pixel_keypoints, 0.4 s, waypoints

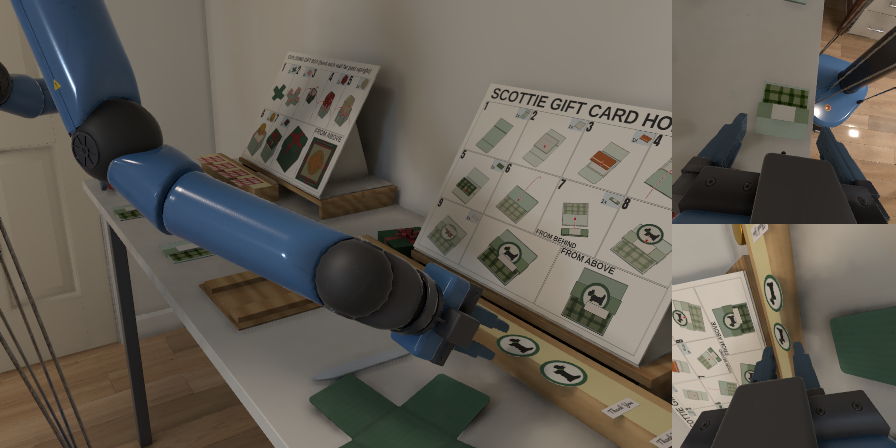R 179 132 734, 72 36 59, -46 89 3, 26. L -466 -98 1388, 29 94 -18, -87 18 -46, 94. Base. Camera 452, -1 -94 -35

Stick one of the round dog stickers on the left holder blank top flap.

R607638533675654530658702531 L281361500266439500318428500 B500500500
